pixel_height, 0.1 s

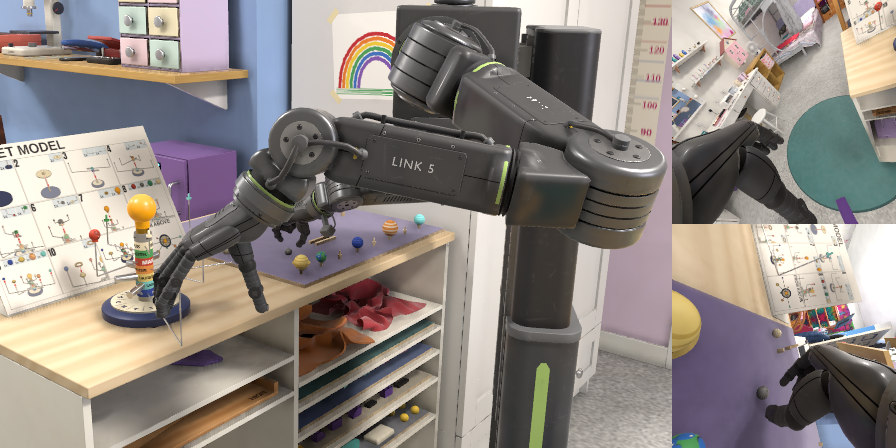R -88 486 1590, -8 85 52, -96 -20 18, 16, tips 13 19 105, 12 60 105, 6 37 62, -8 34 55, -18 33 50. L -123 309 777, 0 100 0, 100 0 3, 81, tips 13 10 103, 18 -89 104, 3 -90 105, -11 -90 102, -24 -88 86. Base. Camera 525, 1 27 96, 100 -2 0

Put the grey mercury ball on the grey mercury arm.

R289238041483514509500t500500500i500500500m500500500r500500499l500500500 L213302217 B500500500
